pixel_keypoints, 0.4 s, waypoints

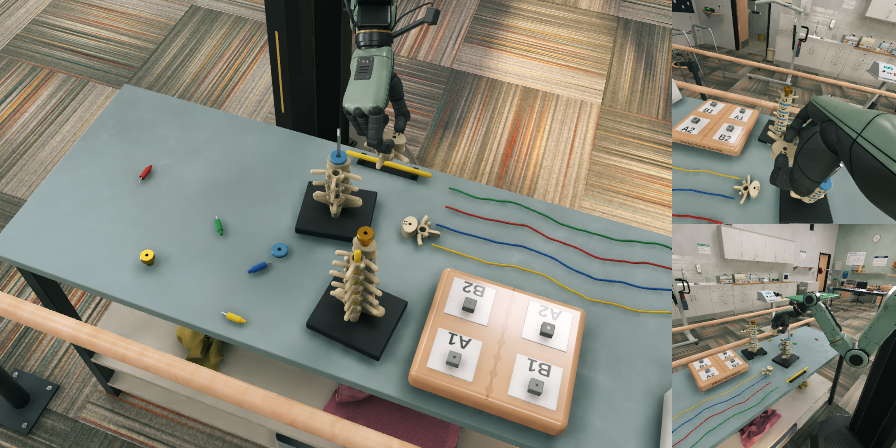R 103 -146 1156, 35 72 59, -48 69 -55, 13, tips 22 33 129, 23 77 131, 8 54 76, -14 52 68. Base. Camera 1097, 1 -59 -81

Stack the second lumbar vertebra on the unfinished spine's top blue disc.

R474258491504332497502343502t500510495i502488495m500499501r500500500 B500500500
